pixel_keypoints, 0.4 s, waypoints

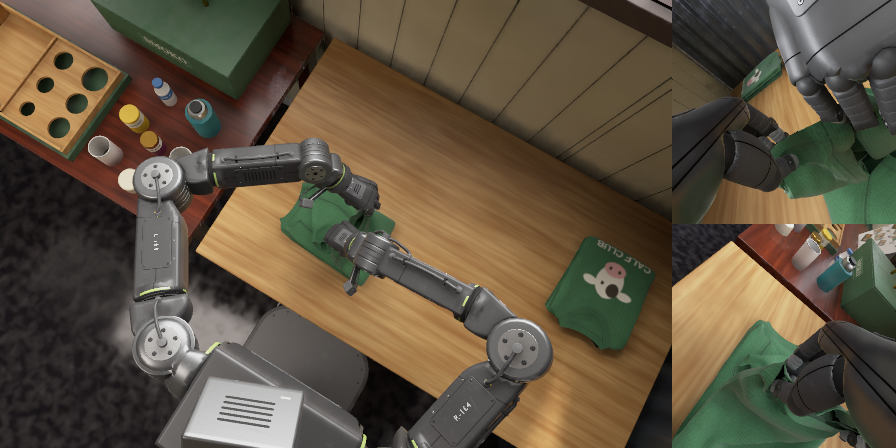R 12 55 1099, 11 25 96, -77 -59 24, 0, tips 13 38 101, 14 51 105, 3 49 105, -11 44 103, -23 45 92. L 60 -35 1114, 11 25 96, -91 -36 20, 0, tips 15 -39 101, 19 -52 106, 2 -48 105, -11 -42 102, -23 -44 91. Base. Camera 1248, 0 -18 -98

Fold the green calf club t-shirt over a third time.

R481506522490528521484520520t504525485i503480492m501491496r500500499l500501500 L509442522508463520516468521t502475485i498522490m502509495r500500500 B500500500
